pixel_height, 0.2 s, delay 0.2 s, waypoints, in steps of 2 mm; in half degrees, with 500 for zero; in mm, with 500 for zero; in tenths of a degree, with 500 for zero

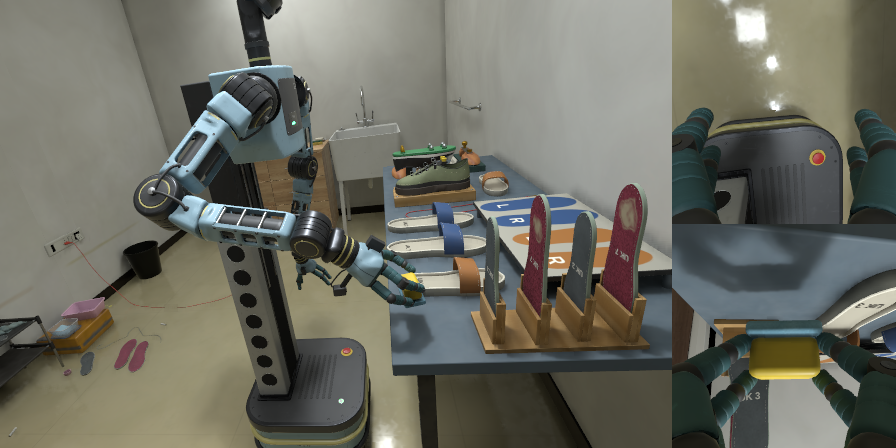R 91 390 616, 78 63 6, -5 -5 100, 50, tips 18 -33 130, 19 34 131, -19 33 131, -19 -32 131. L -203 785 1349, 19 96 22, 97 -15 -18, 112, tips 19 66 131, 19 -66 131, -19 -66 131, -19 66 131. Base. Camera 1281, -5 37 93, 99 14 0

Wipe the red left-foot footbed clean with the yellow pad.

R424238498546528452485t500521495i500467490m500468490r500531490 L313281249499500501500 B500500500
